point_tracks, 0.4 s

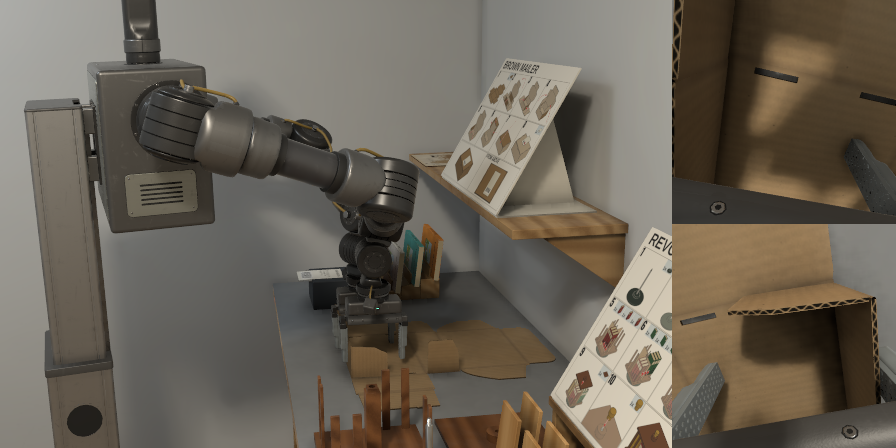R 78 270 1770, 1 97 23, -99 4 -11, 109. L 64 258 1902, 5 97 24, 99 -8 10, 110. Base. Camera 711, -3 -97 -23
0: (372.2, 297.7, 1.743)
1: (402.8, 351.0, 1.777)
2: (341.7, 354.4, 1.763)
10: (361.2, 287.4, 1.874)
11: (392.1, 336.0, 1.909)
12: (334.7, 341.1, 1.896)
base: (0.000, 0.000, 0.000)

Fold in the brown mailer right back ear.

0: (373.4, 311.6, 1.749)
1: (403.7, 364.5, 1.783)
2: (343.0, 368.0, 1.769)
10: (362.1, 292.1, 1.877)
11: (391.0, 341.6, 1.912)
12: (333.5, 344.8, 1.898)
